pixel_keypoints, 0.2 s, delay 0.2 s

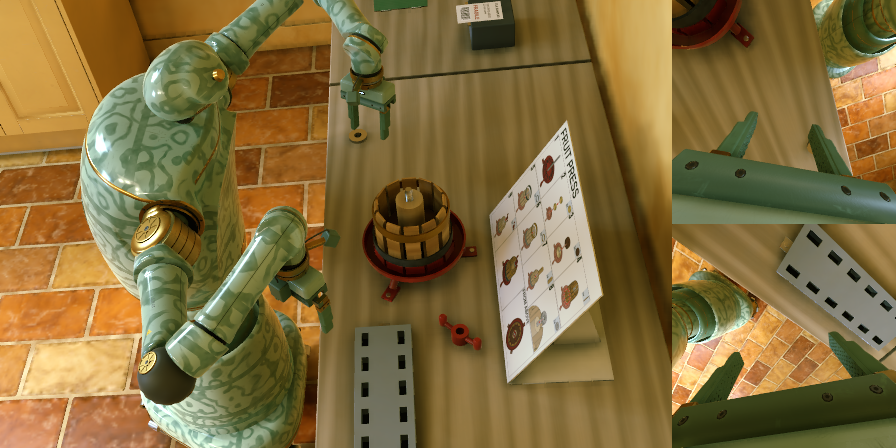R -59 151 1624, 14 65 74, 73 44 -52, 110. L 74 -210 1988, 6 74 66, -82 -34 46, 66. Base. Camera 1489, -13 -66 -74

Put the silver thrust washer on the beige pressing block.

R454562500 L516281553507333554538349555 B500500500
